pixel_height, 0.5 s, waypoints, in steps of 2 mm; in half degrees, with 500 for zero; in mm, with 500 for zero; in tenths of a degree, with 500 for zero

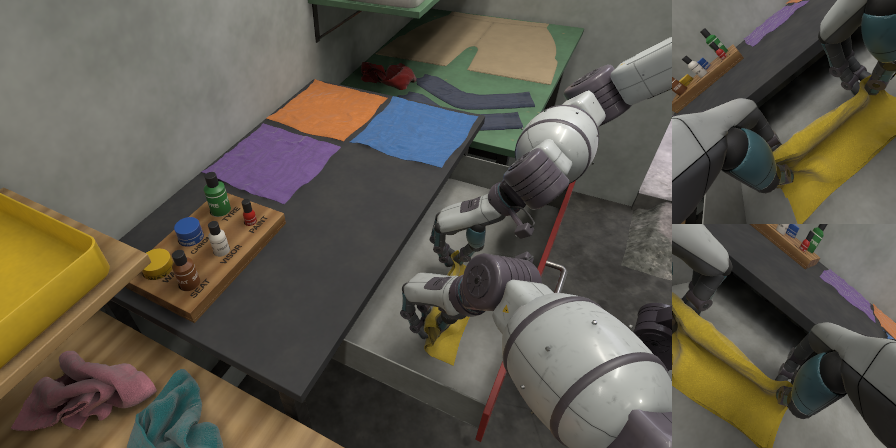R 198 779 705, 0 100 0, -93 0 37, 0, tips 21 52 150, 30 69 153, 6 68 152. L 120 781 540, 0 100 -1, 78 0 -63, 0, tips 20 -45 154, 26 -63 155, 6 -59 154. Base. Camera 1560, -5 68 73, 100 7 0

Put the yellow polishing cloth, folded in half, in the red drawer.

R451260384500500500500t503514495i499488495m500497499 L425326385t505472490i503519493m501506497
